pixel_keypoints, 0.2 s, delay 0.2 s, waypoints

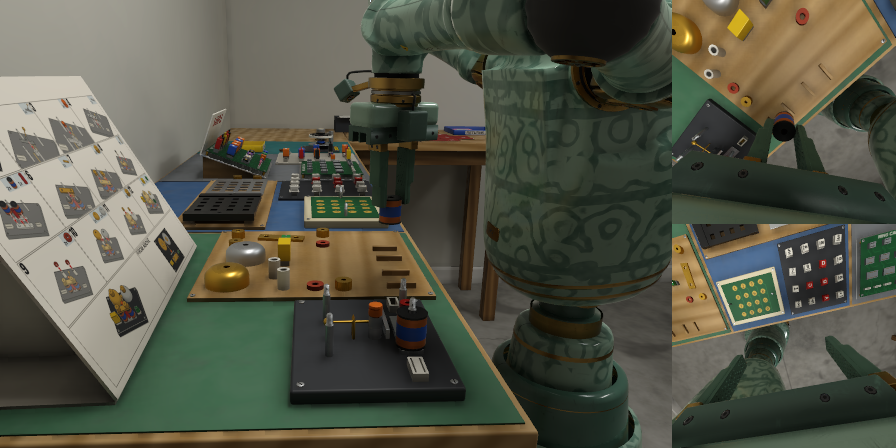R 92 -342 1093, -1 96 27, -6 -27 96, 110. L 73 -37 708, -2 96 27, 83 -14 54, 29. Base. Camera 266, 1 -96 -27

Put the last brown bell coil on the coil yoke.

R546157500548249500539252500 L565324380575476385546482385 B500500500
